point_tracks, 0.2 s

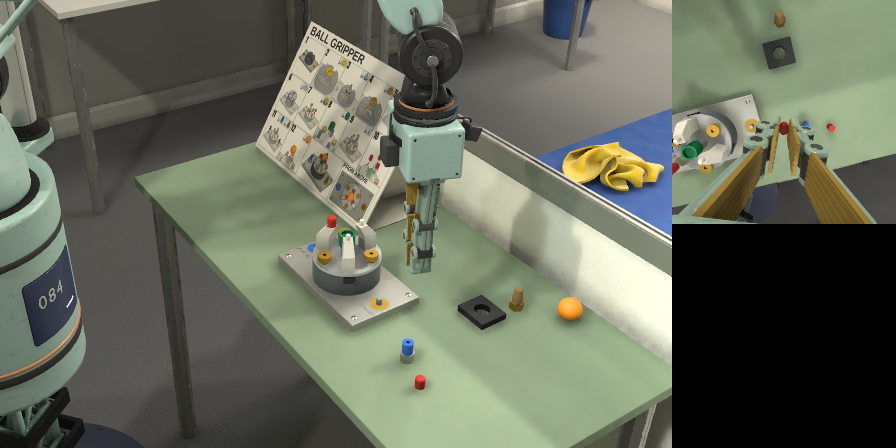R 127 49 1342, 1 84 54, 20 52 -83, 12. Base. Camera 1693, 1 -84 -55
0: (420.8, 187.2, 1.278)
1: (414.6, 248.9, 1.355)
2: (420.4, 260.5, 1.329)
base: (0.000, 0.000, 0.000)

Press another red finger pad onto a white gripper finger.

0: (400.8, 164.6, 1.317)
1: (393.7, 226.1, 1.393)
2: (400.7, 234.9, 1.372)
base: (0.000, 0.000, -0.001)
